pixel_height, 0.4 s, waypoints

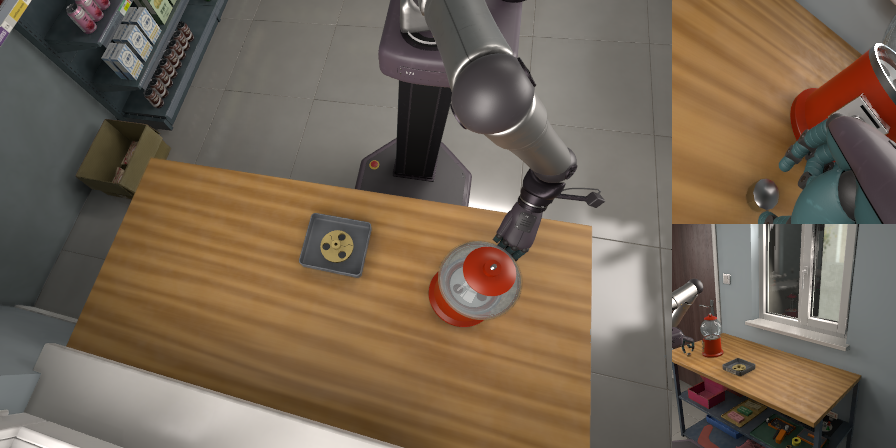R 316 896 255, 0 100 0, -42 0 -91, 26, tips 15 19 125, 15 75 126, 6 44 74, -10 41 66, -21 39 59. Base. Camera 939, -13 93 35, 99 14 0

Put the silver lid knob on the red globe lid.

R508248015500500500499t500500500i500500500m499500500r500500500l500500500
